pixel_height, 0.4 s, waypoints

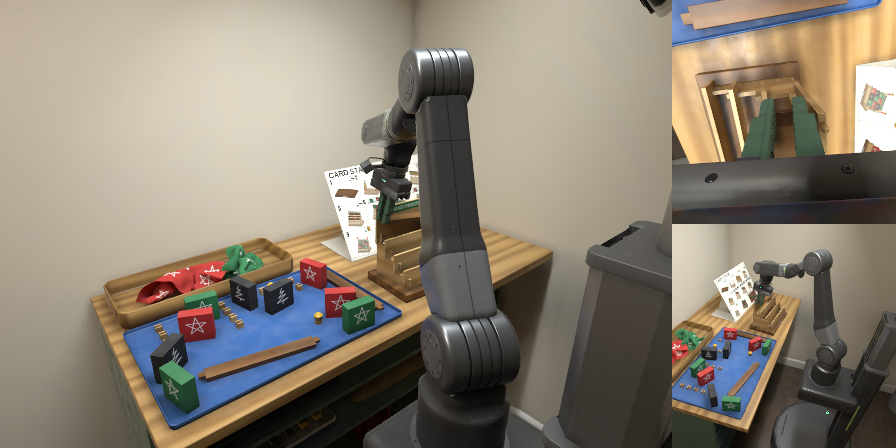R 118 414 1098, -18 98 5, -52 -14 84, 14. Base. Camera 618, -1 36 93, 100 2 0

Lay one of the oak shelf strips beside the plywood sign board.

R381221189499499500486 B500500500
